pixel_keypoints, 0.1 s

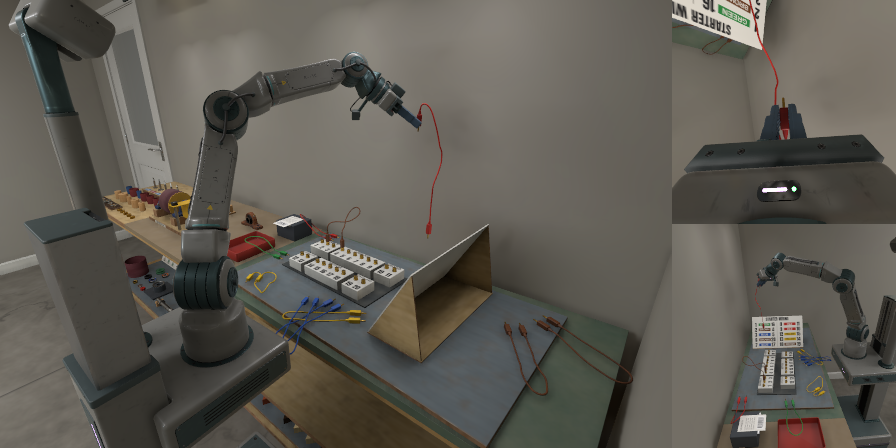R 222 -283 993, 80 54 24, 5 -47 88, 12. Base. Camera 629, -4 -93 -36

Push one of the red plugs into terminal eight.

R544338527577375542574373531 B500500500
